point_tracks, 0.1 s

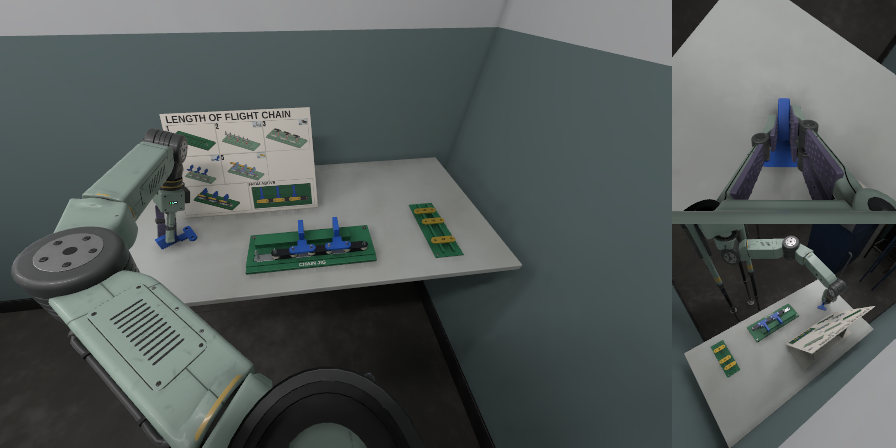R -463 28 673, -29 85 45, -69 -51 51, 13. Base. Camera 530, 0 -71 -71
0: (166.9, 194.2, 0.619)
1: (169.6, 236.5, 0.664)
2: (165.6, 230.1, 0.681)
base: (0.000, 0.000, 0.000)

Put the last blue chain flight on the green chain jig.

0: (165.7, 191.6, 0.612)
1: (167.9, 233.0, 0.661)
2: (165.5, 229.1, 0.671)
